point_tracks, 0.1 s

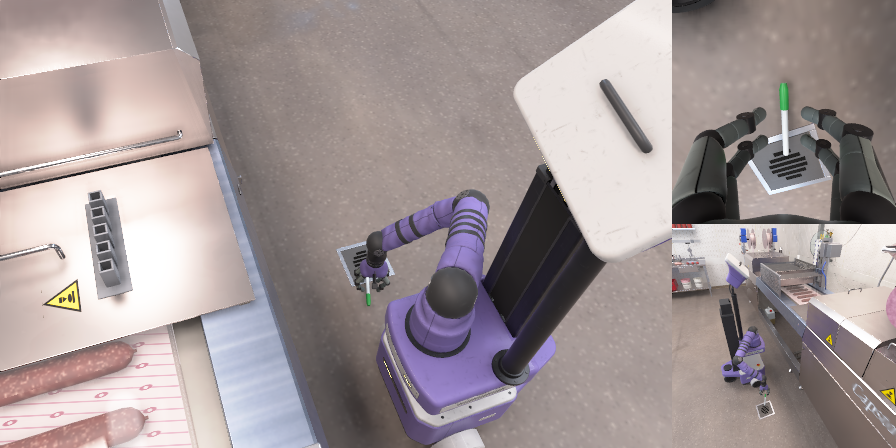R 119 207 2026, -5 59 81, -100 -2 -4, 38, tips 18 -27 147, 18 27 146, -18 28 147, -18 -28 146. Camera 1838, 5 -59 -81
0: (373.1, 264.8, 1.929)
1: (377.9, 283.5, 2.028)
2: (361.1, 283.2, 2.025)
3: (0.018, -0.027, 0.147)
4: (0.018, 0.027, 0.146)
5: (-0.018, 0.028, 0.147)
6: (-0.018, -0.028, 0.146)

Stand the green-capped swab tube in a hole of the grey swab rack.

0: (372.0, 269.7, 1.954)
1: (375.6, 287.9, 2.053)
2: (361.3, 287.7, 2.050)
3: (0.018, -0.024, 0.147)
4: (0.018, 0.024, 0.146)
5: (-0.018, 0.024, 0.147)
6: (-0.018, -0.024, 0.146)
